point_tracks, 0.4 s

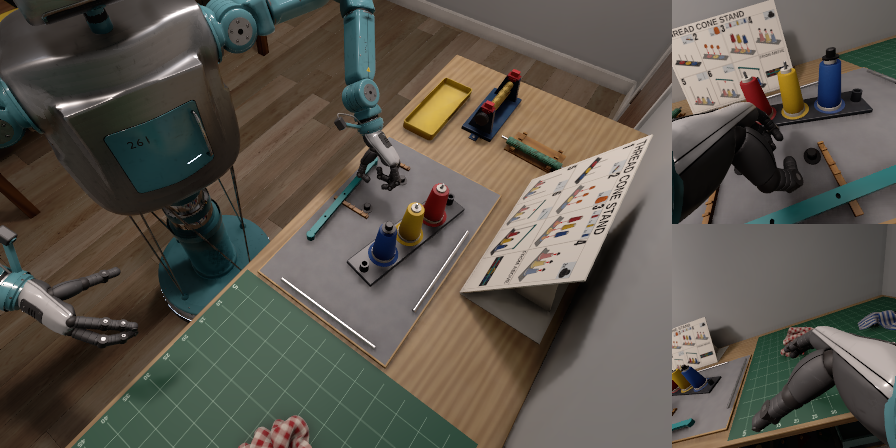R -367 129 689, 75 -8 66, 49 73 -47, 96, tips 15 -12 123, 21 106 124, 4 106 125. L 98 -94 1020, -23 81 53, -87 -42 26, 18, tips 17 -24 107, 17 -70 107, 6 -43 74. Base. Camera 860, 1 -55 -84
0: (32.6, 314.7, 0.610)
1: (112.2, 272.0, 0.717)
2: (128.4, 328.1, 0.662)
3: (0.015, -0.012, 0.123)
4: (0.021, 0.106, 0.124)
5: (0.004, 0.106, 0.125)
10: (388.0, 141.9, 0.956)
11: (367.1, 182.8, 1.025)
12: (380.4, 188.6, 1.016)
13: (0.017, -0.024, 0.107)
14: (0.017, -0.070, 0.107)
15: (0.006, -0.043, 0.074)
base: (0.000, 0.000, 0.000)

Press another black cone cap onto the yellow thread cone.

0: (32.6, 314.8, 0.610)
1: (112.2, 272.0, 0.717)
2: (128.3, 328.1, 0.662)
10: (382.7, 157.5, 0.968)
11: (362.5, 196.9, 1.037)
12: (375.1, 202.6, 1.027)
13: (0.017, -0.025, 0.106)
14: (0.017, -0.069, 0.107)
